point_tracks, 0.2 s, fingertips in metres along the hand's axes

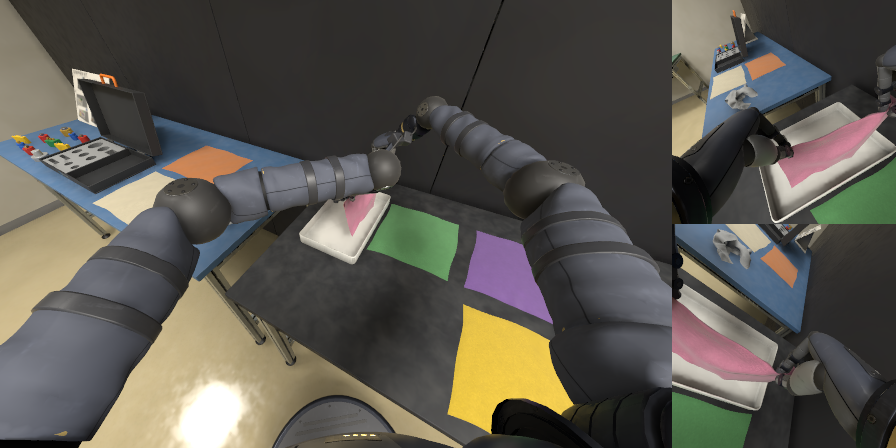R 146 -186 735, 2 64 77, -82 -43 37, 0, tips 12 39 125, 17 51 126, 6 45 63, -10 43 56, -22 41 51. L 40 -76 630, 18 41 89, 82 43 -37, 0, tips 15 -43 126, 16 -55 127, 6 -45 63, -11 -43 55, -22 -42 51. Base. Head -8 46. Camera 578, 0 -69 -72
0: (385.1, 131.7, 0.642)
1: (382.2, 167.5, 0.731)
2: (376.7, 165.4, 0.739)
3 thumb: (0.012, 0.039, 0.125)
4 index: (0.017, 0.051, 0.126)
5 middle: (0.006, 0.045, 0.063)
6 ring: (-0.010, 0.043, 0.056)
7 little: (-0.022, 0.041, 0.051)
10: (343.0, 169.2, 0.523)
11: (352.4, 197.3, 0.626)
12: (346.4, 194.5, 0.634)
13 thumb: (0.015, -0.043, 0.126)
14 index: (0.016, -0.055, 0.127)
15 middle: (0.006, -0.045, 0.063)
16 ring: (-0.011, -0.043, 0.055)
17 little: (-0.022, -0.042, 0.051)
base: (0.000, 0.000, 0.000)
head: (-0.141, 0.802)

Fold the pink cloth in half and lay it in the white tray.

0: (385.5, 131.5, 0.640)
1: (382.5, 167.4, 0.729)
2: (377.0, 165.3, 0.737)
3 thumb: (0.017, 0.061, 0.116)
4 index: (0.020, 0.030, 0.116)
6 ring: (-0.010, 0.042, 0.056)
7 little: (-0.021, 0.041, 0.051)
10: (343.1, 169.4, 0.521)
11: (352.5, 197.4, 0.625)
12: (346.5, 194.6, 0.632)
13 thumb: (0.017, -0.066, 0.116)
14 index: (0.021, -0.030, 0.116)
base: (0.019, 0.001, 0.081)
